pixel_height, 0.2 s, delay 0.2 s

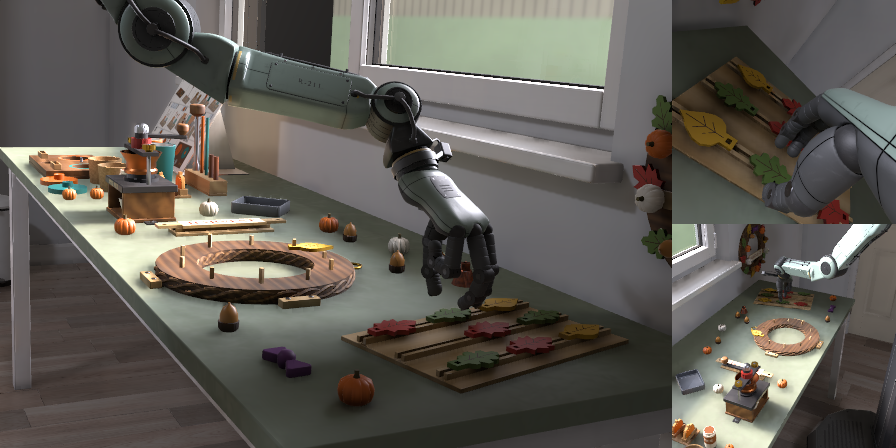R 178 329 1192, -1 100 0, 64 0 -77, 46, tips 20 24 149, 30 90 150, 8 90 150, -13 48 79. Base. Camera 380, 1 20 98, 100 -5 0

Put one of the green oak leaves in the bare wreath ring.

R452304031500500499501t500498500i500499500m501500500r500500501
